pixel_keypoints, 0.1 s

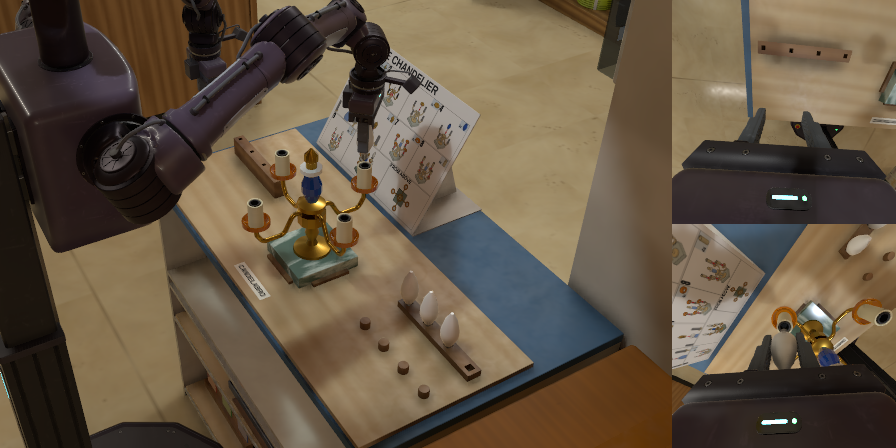R 58 -164 1743, -1 78 62, -25 60 -76, 33. L -278 -266 1949, -1 78 62, 51 54 -67, 52. Base. Camera 2022, 1 -78 -62

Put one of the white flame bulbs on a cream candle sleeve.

R531298501531368499526385504 L370247499 B500500500
